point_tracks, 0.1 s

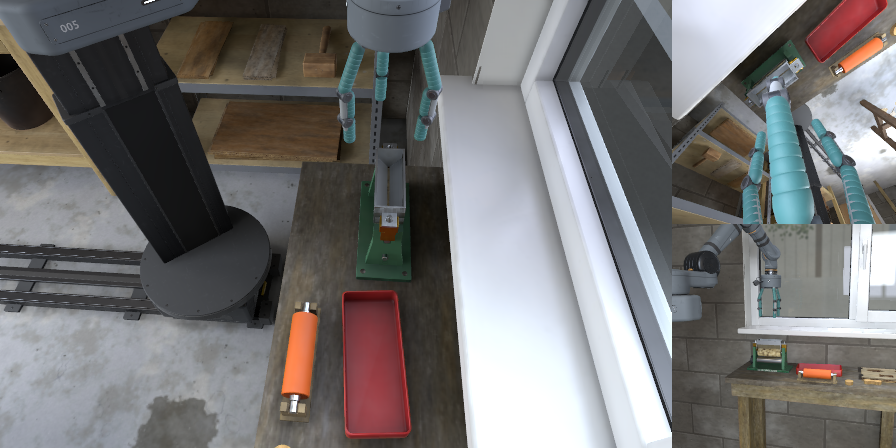R 67 -146 603, 3 56 83, 2 83 -56, 96. Camera 702, -2 -58 -82
0: (389.0, 41.2, 0.504)
1: (379.4, 91.8, 0.636)
2: (385.8, 149.1, 0.571)

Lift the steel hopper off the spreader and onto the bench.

0: (381.2, 48.8, 0.510)
1: (383.5, 93.8, 0.641)
2: (376.6, 153.2, 0.582)
